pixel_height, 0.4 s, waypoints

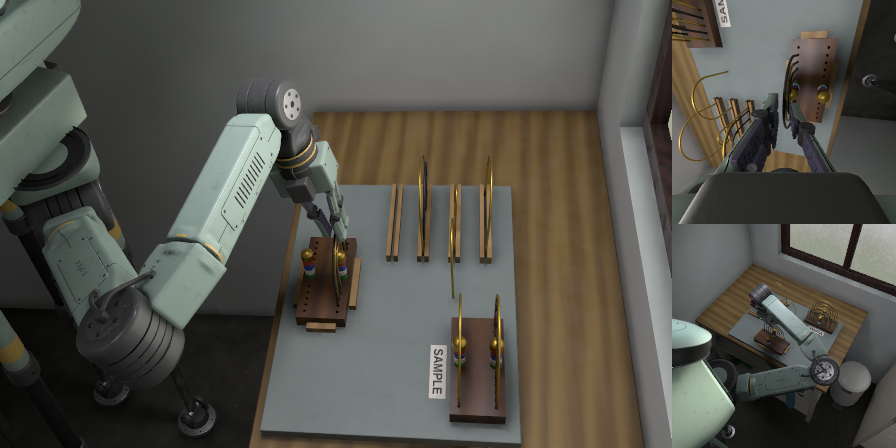R -101 960 877, 24 97 -3, -96 24 12, 14. Base. Camera 1126, -7 74 67, 100 10 0

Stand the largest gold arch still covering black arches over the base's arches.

R358173222500499500510
